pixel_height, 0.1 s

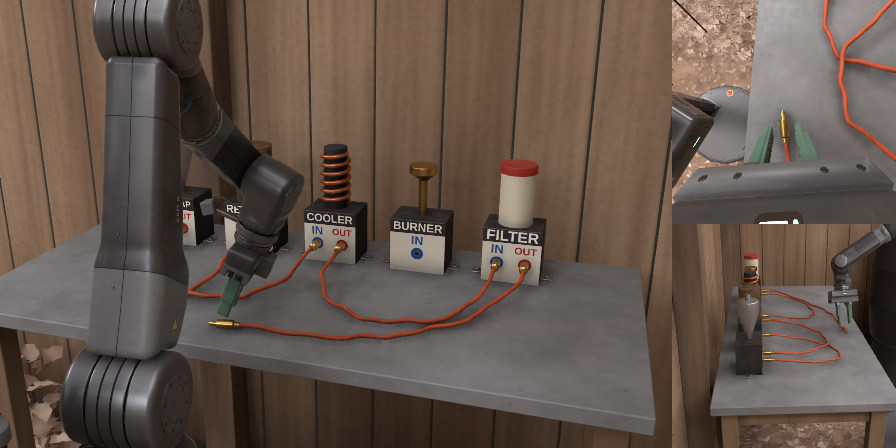R -185 542 1162, -39 92 7, 17 0 99, 30. Base. Camera 589, 0 33 94, 100 1 0

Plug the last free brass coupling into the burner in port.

R227312028500500500500 B500500500
